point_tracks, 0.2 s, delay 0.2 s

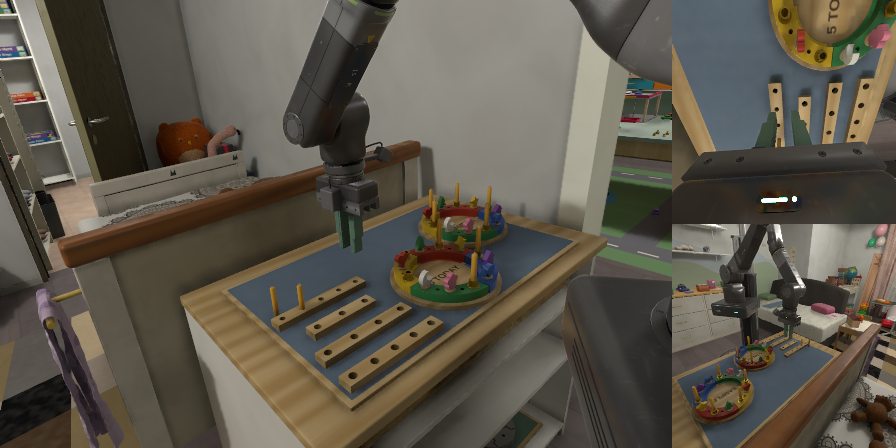R 27 34 739, 9 92 39, 65 24 -72, 20. Base. Camera 439, -9 -92 -39
0: (344.3, 178.2, 0.692)
1: (342.3, 238.9, 0.753)
2: (357.4, 245.1, 0.724)
base: (0.000, 0.000, 0.000)

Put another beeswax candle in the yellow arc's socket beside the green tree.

0: (301.3, 195.5, 0.660)
1: (302.7, 257.6, 0.721)
2: (316.8, 264.8, 0.692)
